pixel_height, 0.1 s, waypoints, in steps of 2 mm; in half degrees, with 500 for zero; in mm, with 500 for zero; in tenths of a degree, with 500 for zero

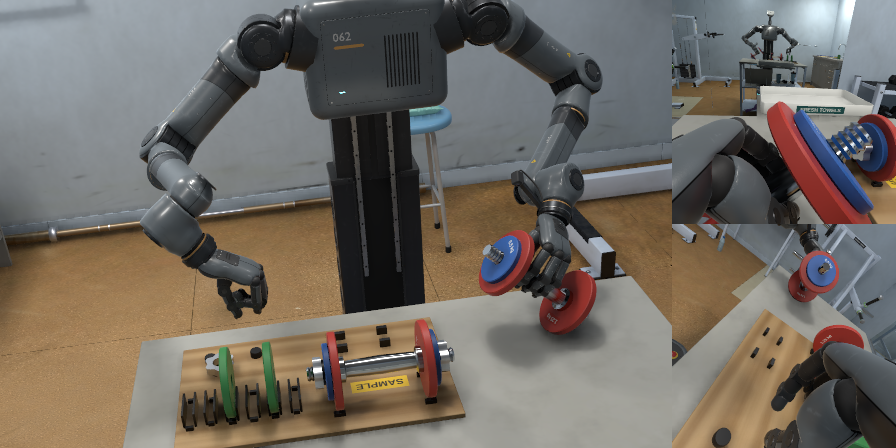R -232 806 1260, 1 100 0, 100 -1 0, 8, tips 17 29 124, 25 63 125, 6 44 74, -13 40 66. L 262 821 1309, -63 72 -29, -27 15 95, 7, tips 15 -34 122, 24 -57 124, 6 -57 123, -14 -64 121. Base. Camera 1775, -4 46 89, 100 9 0

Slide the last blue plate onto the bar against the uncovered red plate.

R219328469497502502501t499500499i500501501m500500500r500500500 L526275480500500511493t506476490i498517493m500505497r500502500 B500500500
